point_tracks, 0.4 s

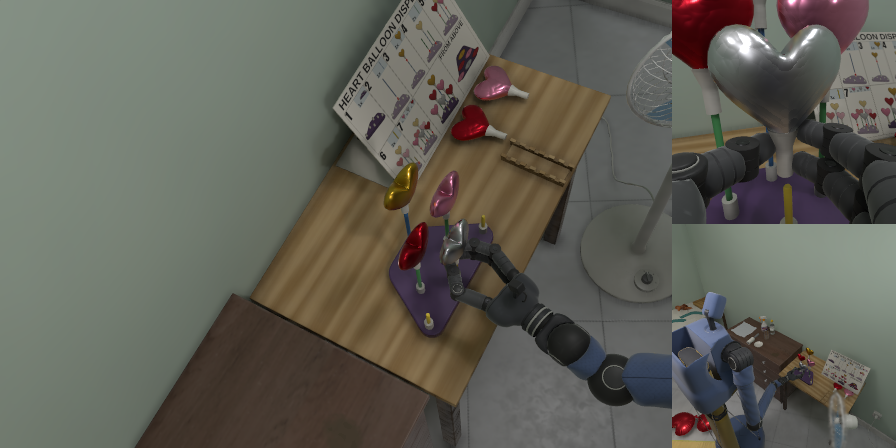R 239 69 1490, -69 -57 46, 72 -63 29, 13, tips 0 -18 176, 15 18 178, -15 17 178. Base. Camera 1526, -16 -43 -89
0: (505.6, 295.5, 1.435)
1: (451.5, 263.6, 1.485)
2: (462.9, 252.6, 1.495)
3: (0.000, -0.018, 0.176)
4: (0.015, 0.018, 0.178)
5: (-0.015, 0.017, 0.178)
base: (0.000, 0.000, 0.000)

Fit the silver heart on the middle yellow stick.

0: (506.0, 296.1, 1.438)
1: (454.3, 262.2, 1.491)
2: (461.2, 255.5, 1.497)
3: (0.000, 0.000, 0.168)
4: (0.015, 0.001, 0.171)
5: (-0.015, 0.004, 0.173)
